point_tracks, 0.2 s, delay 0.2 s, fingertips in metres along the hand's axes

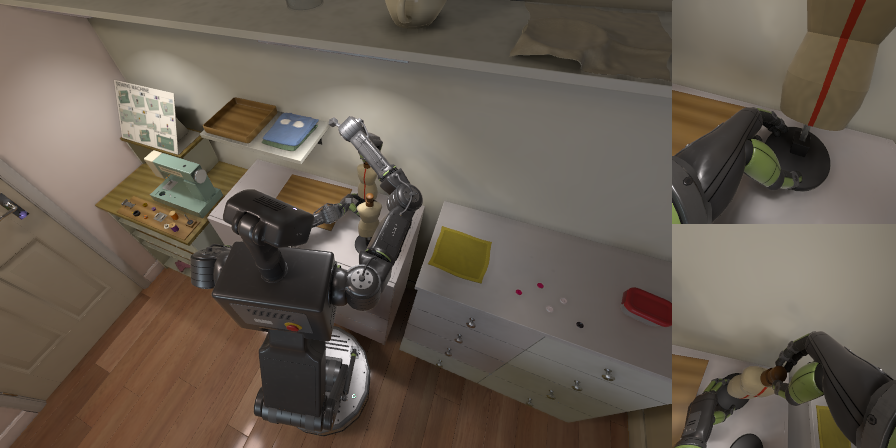R 123 -263 1225, 7 60 79, 68 -61 40, 19, tips 14 30 124, 24 64 125, 6 63 125, -10 42 56, -22 42 51. L 121 -80 1457, 77 28 57, 10 84 -53, 66, tips 16 -6 124, 24 -87 125, 6 -88 125, -10 -40 66, -21 -39 60. Base. Camera 1147, -7 -60 -80
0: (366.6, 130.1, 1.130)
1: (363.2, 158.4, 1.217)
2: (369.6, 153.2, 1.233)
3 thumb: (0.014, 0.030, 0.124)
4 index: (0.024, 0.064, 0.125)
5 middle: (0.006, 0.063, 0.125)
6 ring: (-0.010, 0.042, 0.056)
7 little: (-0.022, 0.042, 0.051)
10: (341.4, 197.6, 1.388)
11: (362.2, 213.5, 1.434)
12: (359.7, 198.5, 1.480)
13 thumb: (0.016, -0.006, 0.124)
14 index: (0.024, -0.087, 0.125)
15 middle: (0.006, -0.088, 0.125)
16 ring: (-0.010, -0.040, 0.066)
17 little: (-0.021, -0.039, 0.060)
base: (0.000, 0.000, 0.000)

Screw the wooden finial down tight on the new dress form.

0: (367.1, 130.7, 1.133)
1: (366.3, 160.6, 1.213)
2: (367.4, 152.5, 1.242)
3 thumb: (0.015, 0.025, 0.124)
4 index: (0.024, 0.068, 0.125)
5 middle: (0.006, 0.067, 0.125)
6 ring: (-0.010, 0.042, 0.057)
7 little: (-0.021, 0.042, 0.051)
10: (341.3, 198.7, 1.395)
11: (361.7, 213.3, 1.446)
12: (359.6, 200.9, 1.484)
13 thumb: (0.011, -0.015, 0.124)
15 middle: (0.004, -0.082, 0.125)
